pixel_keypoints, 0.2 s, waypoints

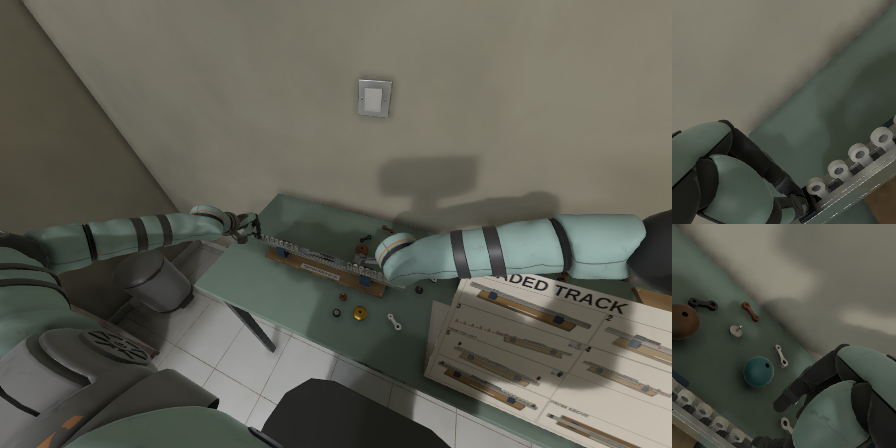R 155 114 567, 4 69 73, 49 -65 58, 14, tips 13 20 104, 13 58 105, 5 37 62. L -257 31 733, 12 61 79, -26 78 -57, 0, tips 13 -34 104, 14 -44 105, 6 -38 53. Base. Head 23 41. Camera 613, -4 -69 -72

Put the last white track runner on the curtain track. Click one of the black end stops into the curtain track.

R569520504557571507561559499t500500500i500500500m500500500 L406482514421520512424513512t501495498i501507497m500501501 B500500500
